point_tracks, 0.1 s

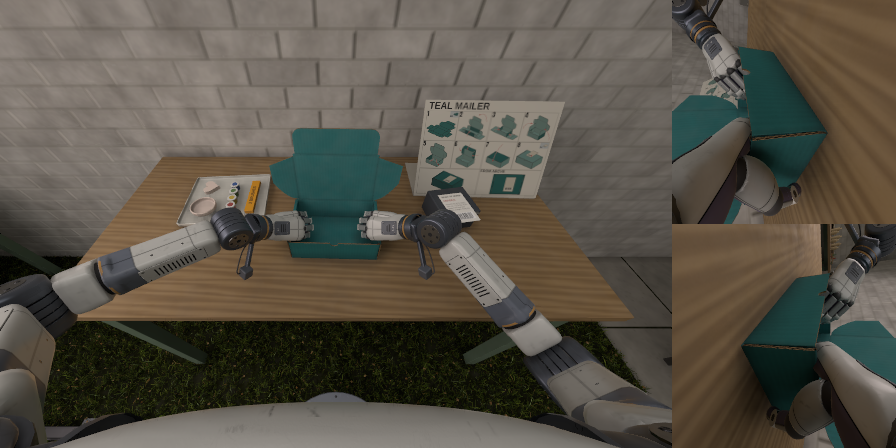R 118 19 712, 0 -3 100, -100 0 0, 33, tips 15 23 124, 21 71 125, 4 71 125, -12 72 122, -27 74 110. L -119 20 713, 0 -3 100, -100 0 0, 34, tips 15 -22 124, 21 -71 125, 4 -71 125, -12 -72 122, -27 -74 109. Base. Head 0 50. Camera 1365, 0 -64 -76
0: (382.6, 232.2, 0.592)
1: (383.8, 229.5, 0.712)
2: (365.7, 229.5, 0.712)
3: (0.015, 0.023, 0.124)
4: (0.021, 0.071, 0.125)
5: (0.004, 0.071, 0.125)
6: (-0.012, 0.072, 0.122)
7: (-0.027, 0.074, 0.110)
10: (286.6, 232.4, 0.593)
11: (285.7, 229.8, 0.713)
12: (303.8, 229.8, 0.713)
13: (0.015, -0.022, 0.124)
14: (0.021, -0.071, 0.125)
15: (0.004, -0.071, 0.125)
16: (-0.012, -0.072, 0.122)
17: (-0.027, -0.074, 0.109)
base: (0.000, 0.000, 0.000)
head: (0.001, 0.871)

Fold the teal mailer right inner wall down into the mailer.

0: (383.2, 230.4, 0.586)
1: (384.2, 227.7, 0.705)
2: (366.0, 227.8, 0.706)
4: (0.021, 0.071, 0.126)
10: (286.0, 230.2, 0.586)
11: (285.1, 228.0, 0.706)
12: (303.6, 227.9, 0.706)
13: (0.014, -0.021, 0.124)
14: (0.021, -0.070, 0.125)
16: (-0.013, -0.072, 0.121)
